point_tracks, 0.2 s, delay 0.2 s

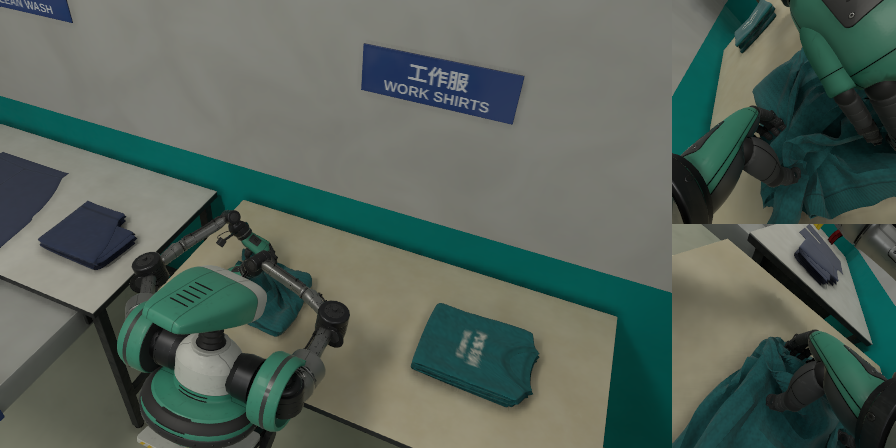R -350 243 2025, -2 76 64, -89 -31 34, 71, tips 15 4 124, 21 90 125, 4 91 125, -13 91 122, -27 86 110. L -278 157 2128, -1 74 67, -92 -27 28, 62, tips 15 -8 124, 21 -85 125, 4 -86 125, -12 -85 122, -28 -82 110. Base. Camera 2336, 2 -76 -65
0: (230.5, 268.6, 1.948)
1: (244.8, 298.1, 2.010)
2: (222.8, 288.9, 2.040)
3: (0.015, 0.004, 0.124)
4: (0.021, 0.090, 0.125)
5: (0.004, 0.091, 0.125)
6: (-0.013, 0.091, 0.122)
7: (-0.027, 0.086, 0.110)
10: (255.9, 242.6, 2.047)
11: (248.6, 263.0, 2.140)
12: (268.6, 269.6, 2.116)
13: (0.015, -0.008, 0.124)
14: (0.021, -0.085, 0.125)
15: (0.004, -0.086, 0.125)
16: (-0.012, -0.085, 0.122)
17: (-0.028, -0.082, 0.110)
base: (0.000, 0.000, 0.000)

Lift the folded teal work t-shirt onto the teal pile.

0: (230.5, 268.7, 1.948)
1: (242.9, 297.3, 2.013)
2: (224.7, 289.7, 2.038)
3: (0.015, 0.012, 0.124)
4: (0.021, 0.082, 0.125)
5: (0.004, 0.082, 0.125)
6: (-0.013, 0.083, 0.122)
7: (-0.027, 0.080, 0.109)
10: (255.9, 242.6, 2.047)
11: (250.3, 263.5, 2.138)
12: (266.8, 269.0, 2.119)
13: (0.015, -0.015, 0.124)
14: (0.021, -0.077, 0.125)
15: (0.004, -0.078, 0.125)
16: (-0.012, -0.077, 0.122)
17: (-0.028, -0.076, 0.109)
